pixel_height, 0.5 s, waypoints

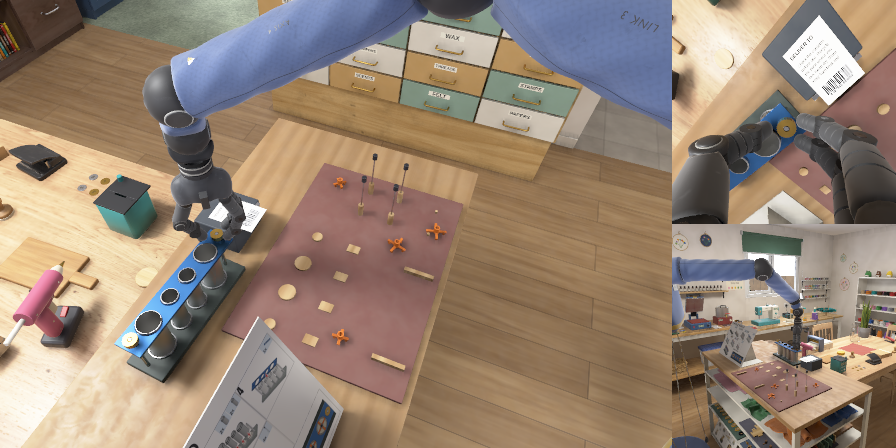R -243 766 606, -1 100 0, 95 1 32, 29, tips 0 -27 177, 15 25 178, -15 25 178. Base. Camera 909, 2 77 63, 100 -2 0

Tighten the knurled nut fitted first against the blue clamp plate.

R213229143500500500484t500509500i500493500m500491500 B500500500
